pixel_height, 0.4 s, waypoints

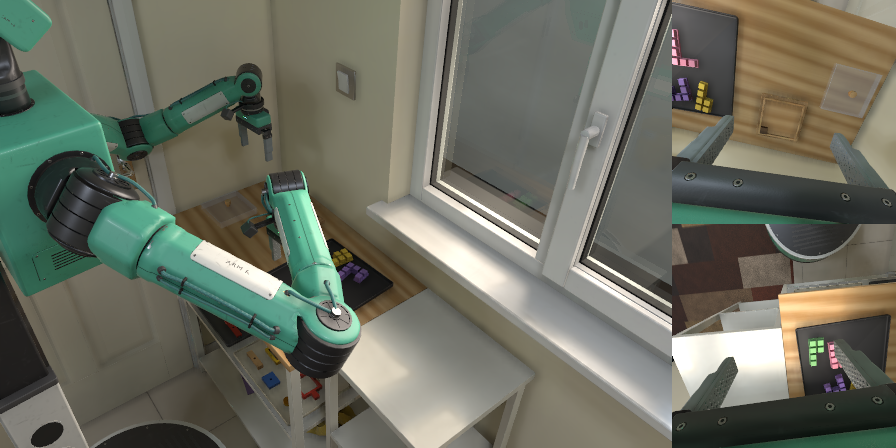R -98 832 945, 1 100 -1, -66 1 75, 110. L -231 803 1428, 1 100 0, -66 1 75, 110. Base. Camera 1129, 0 60 80, 100 0 0

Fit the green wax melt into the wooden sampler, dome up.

R296269293500500501500 L259149324500500501500 B539431371
